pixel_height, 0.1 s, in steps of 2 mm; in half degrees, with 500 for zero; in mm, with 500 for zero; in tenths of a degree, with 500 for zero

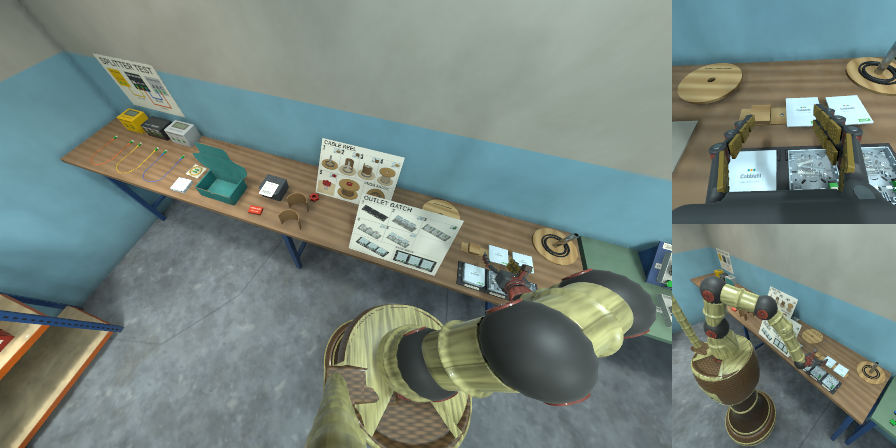R 707 929 352, 28 56 78, 94 0 -34, 93. Base. Camera 1879, 0 86 50, 100 0 0

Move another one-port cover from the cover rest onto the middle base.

R505255474501501499500 B500500500
